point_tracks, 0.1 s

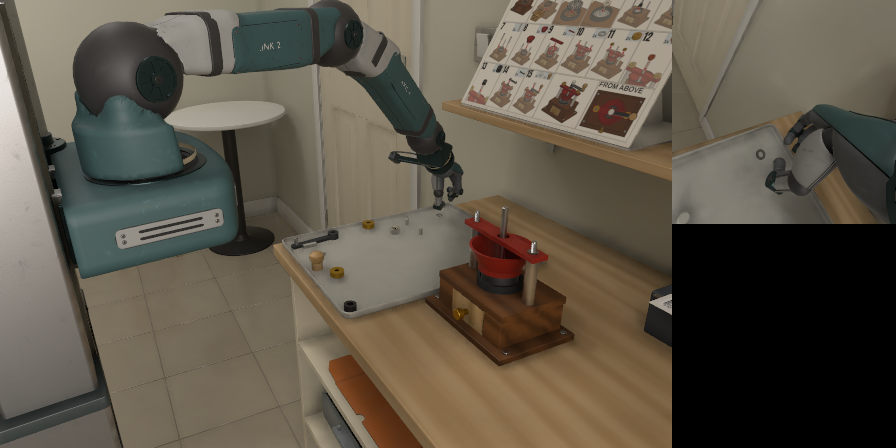R 262 -43 1302, 9 89 45, 64 -39 66, 14, tips 17 26 106, 17 67 107, 6 43 74. Base. Camera 525, -4 -92 -40
0: (446.3, 156.7, 1.248)
1: (442.6, 207.6, 1.291)
2: (450.0, 202.1, 1.313)
3: (0.017, 0.026, 0.106)
4: (0.017, 0.067, 0.107)
5: (0.006, 0.043, 0.074)
base: (0.000, 0.000, 0.000)

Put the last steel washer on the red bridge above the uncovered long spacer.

0: (442.6, 160.6, 1.257)
1: (439.1, 211.1, 1.299)
2: (446.4, 205.7, 1.321)
3: (0.017, 0.027, 0.106)
4: (0.017, 0.066, 0.108)
5: (0.006, 0.044, 0.074)
